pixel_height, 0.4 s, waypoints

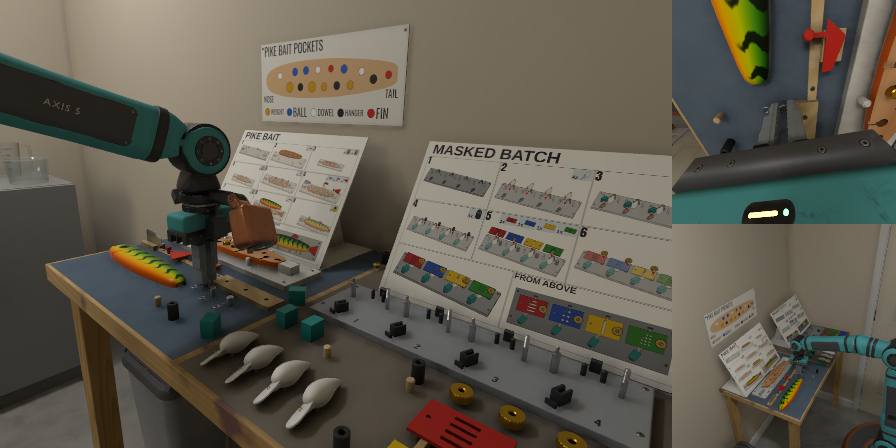R -226 277 664, 0 100 0, 51 0 86, 10. Base. Camera 300, 1 26 97, 100 -3 0

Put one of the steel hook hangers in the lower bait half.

R218250062500500501490 B500499500
